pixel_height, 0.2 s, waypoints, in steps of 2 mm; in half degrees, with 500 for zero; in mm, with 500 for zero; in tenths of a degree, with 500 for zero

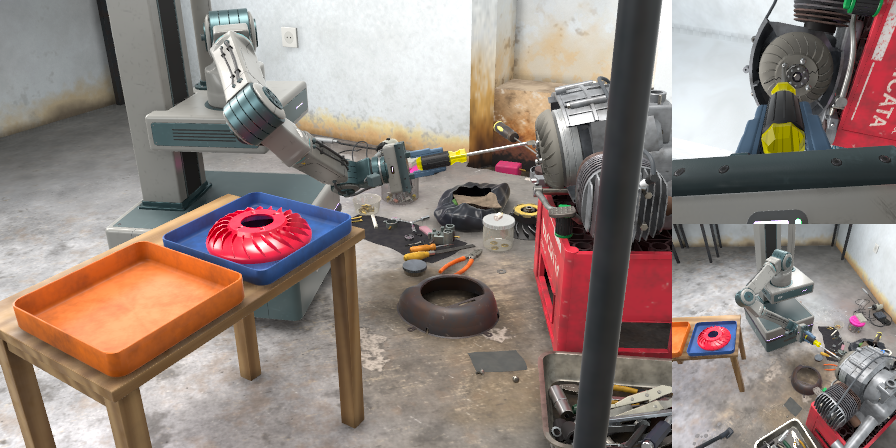R 203 556 1537, 97 -18 -13, 15 96 -23, 31. Base. Camera 952, -2 42 91, 100 6 0

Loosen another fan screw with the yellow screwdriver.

R438158198563488491490 B500500500
